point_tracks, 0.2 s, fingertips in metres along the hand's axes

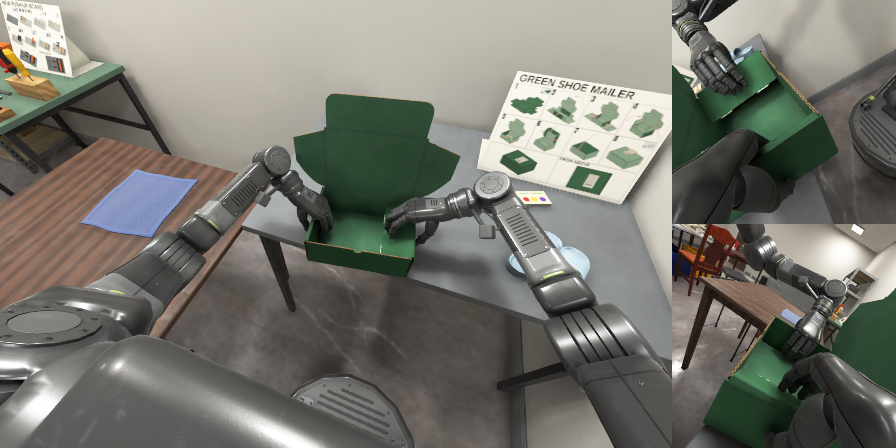R 171 34 679, -30 64 71, -93 -35 -8, 51, tips 15 14 124, 21 76 125, 4 83 125, -12 81 122, -27 77 109. L -65 22 748, -6 69 72, -97 -21 12, 3, tips 18 -47 122, 20 -65 124, 4 -66 123, -12 -65 121, -28 -88 110. Base. Head 20 51. Camera 625, -1 -61 -79
0: (429.0, 203.9, 0.594)
1: (415.7, 241.3, 0.682)
2: (390.1, 231.7, 0.676)
3 thumb: (0.015, 0.014, 0.124)
4 index: (0.021, 0.076, 0.125)
5 middle: (0.004, 0.083, 0.125)
6 ring: (-0.012, 0.081, 0.122)
7 little: (-0.027, 0.077, 0.109)
10: (311.6, 198.3, 0.661)
11: (307.6, 230.0, 0.749)
12: (315.6, 231.8, 0.747)
13 thumb: (0.018, -0.047, 0.122)
14 index: (0.020, -0.065, 0.124)
15 middle: (0.004, -0.066, 0.123)
16 ring: (-0.012, -0.065, 0.121)
17 little: (-0.028, -0.088, 0.110)
base: (0.000, 0.000, 0.000)
head: (0.358, 0.888)

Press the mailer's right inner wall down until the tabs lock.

0: (422.4, 204.1, 0.599)
1: (414.2, 241.3, 0.685)
2: (390.9, 234.8, 0.685)
3 thumb: (0.015, 0.020, 0.124)
4 index: (0.021, 0.072, 0.125)
5 middle: (0.004, 0.079, 0.125)
6 ring: (-0.012, 0.080, 0.122)
7 little: (-0.027, 0.075, 0.109)
10: (311.9, 199.1, 0.665)
11: (308.1, 230.9, 0.752)
12: (315.1, 232.4, 0.750)
13 thumb: (0.021, -0.081, 0.100)
14 index: (0.020, -0.045, 0.116)
15 middle: (0.005, -0.059, 0.120)
16 ring: (-0.012, -0.061, 0.120)
head: (0.360, 0.886)
